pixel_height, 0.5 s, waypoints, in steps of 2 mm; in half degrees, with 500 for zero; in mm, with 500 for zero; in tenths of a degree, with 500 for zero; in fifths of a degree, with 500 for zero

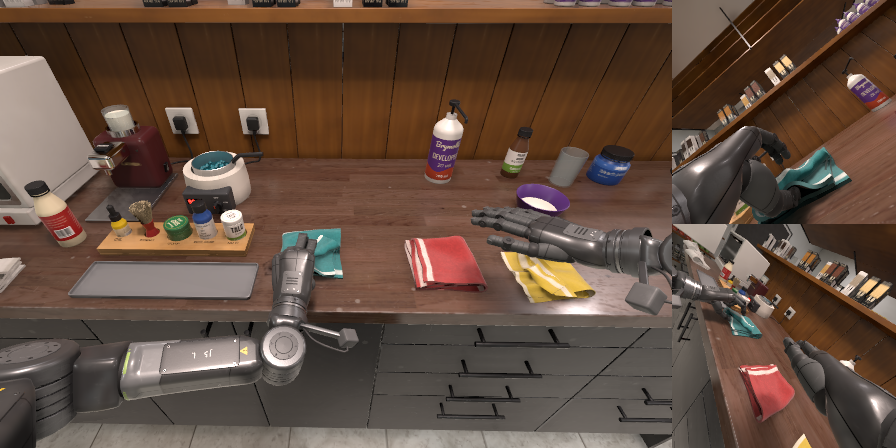R 303 408 375, -24 93 28, -62 -37 70, 30, tips 56 104 74, 27 143 96, 4 153 102, -17 145 97, -40 123 85. L -58 484 465, 4 54 84, -3 84 -54, 40, tips 15 -19 124, 24 -74 125, 7 -75 125, -10 -40 66, -21 -39 60. Base. Head 0 39. Camera 1442, 0 64 77, 100 0 0

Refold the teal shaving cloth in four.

R512265517500500500499t500500500m500500500r500500500l500500501 L302261497471505502501t500500500i500500500m500500500r500500500l500500500 B500500500 E501499
